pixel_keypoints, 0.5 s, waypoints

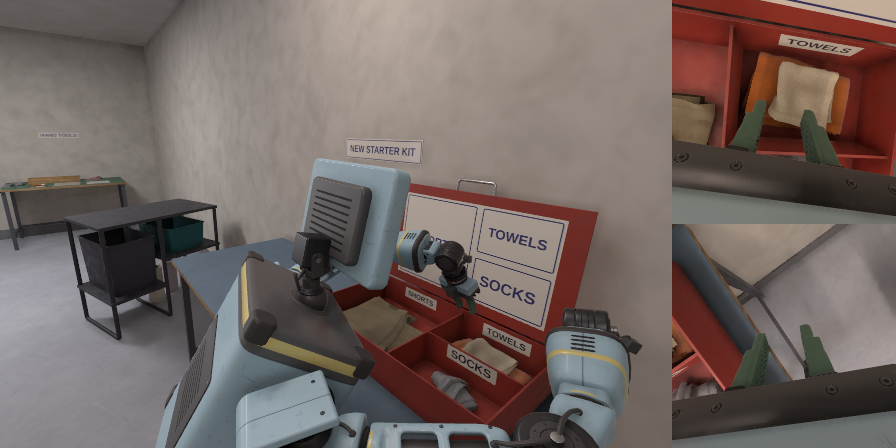R 545 382 711, 32 89 33, 28 24 -93, 36. L 415 265 1072, 39 82 42, 51 18 -84, 40. Base. Camera 1561, 1 -97 -26

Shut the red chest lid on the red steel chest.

R750704500 L580530478611561476597566465
